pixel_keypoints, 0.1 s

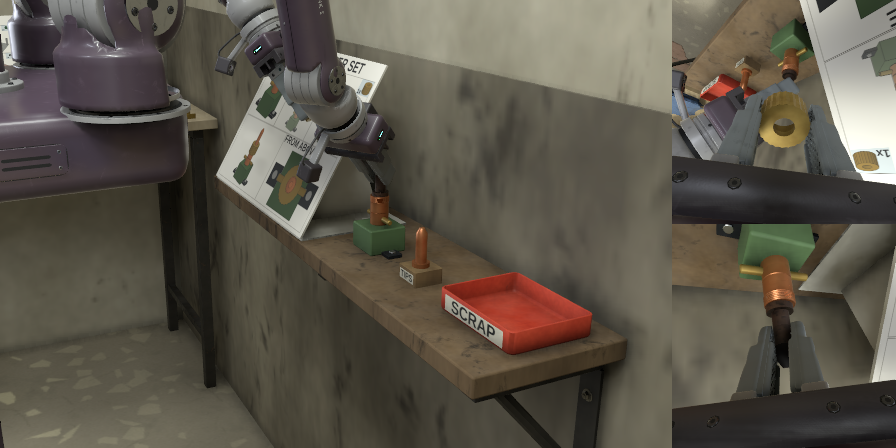R 65 -77 1228, 41 48 77, -82 -18 55, 15. L -34 -176 1239, 53 85 -2, 47 -28 83, 41. Base. Camera 438, 0 -95 -32

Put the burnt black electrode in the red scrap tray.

R510349499548420503537417496 L434224500480322487473325513 B500500500
